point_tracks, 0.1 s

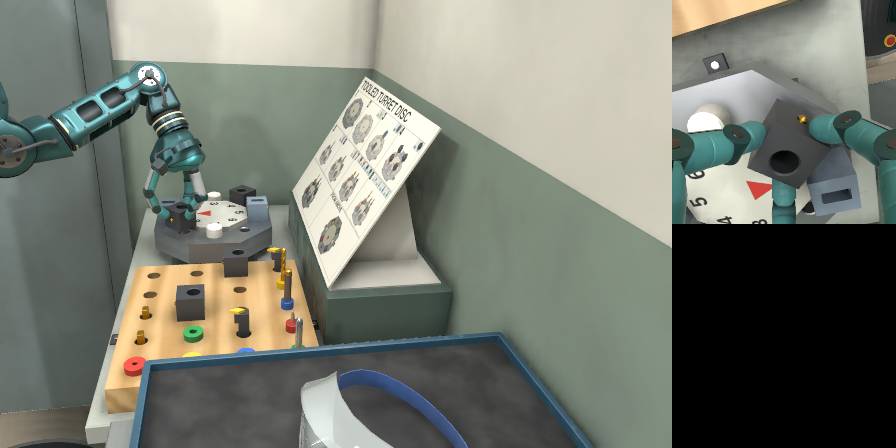R -302 -27 1030, -7 90 43, -83 -29 47, 38, tips 0 -23 149, 25 15 151, -26 15 152. Base. Camera 1387, 6 -91 -42
0: (176.8, 150.1, 0.979)
1: (190.6, 213.4, 1.017)
2: (169.9, 205.1, 1.044)
3: (0.000, -0.023, 0.149)
4: (0.025, 0.015, 0.151)
5: (-0.026, 0.015, 0.152)
base: (0.000, 0.000, 0.000)

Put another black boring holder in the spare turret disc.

0: (176.9, 151.7, 0.981)
1: (188.0, 213.7, 1.021)
2: (172.6, 207.5, 1.042)
3: (0.000, -0.005, 0.140)
4: (-0.013, -0.002, 0.126)
5: (0.013, -0.003, 0.126)
